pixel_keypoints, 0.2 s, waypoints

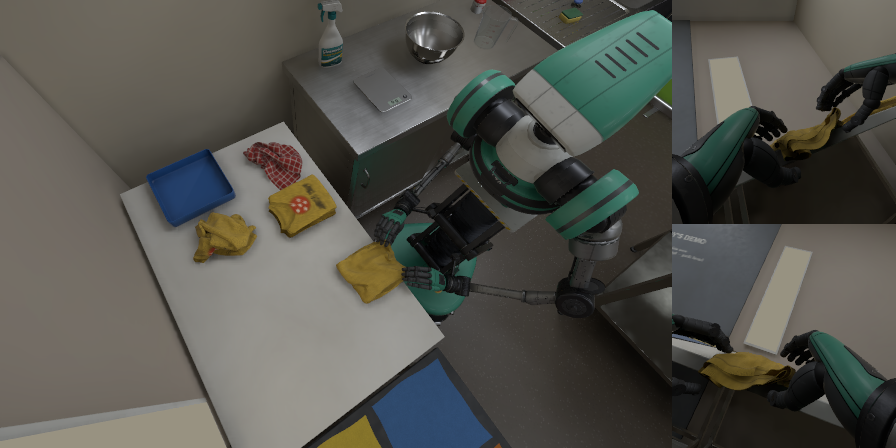R 184 70 1166, -40 91 0, -35 -15 -93, 58, tips 15 10 124, 21 83 126, 4 84 125, -12 84 122, -27 86 109. L 248 175 1152, -96 0 27, 25 34 90, 60, tips 15 -9 124, 21 -84 125, 4 -84 125, -12 -84 122, -28 -87 109. Base. Camera 1916, 5 -43 -90

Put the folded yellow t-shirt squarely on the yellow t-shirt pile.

R561484497549531493546528501t500500500i500500500m500500500r500500500l500500500 L601577497568578501565570493t500500500i500500500m500500500r500500500l500500500 B500500500
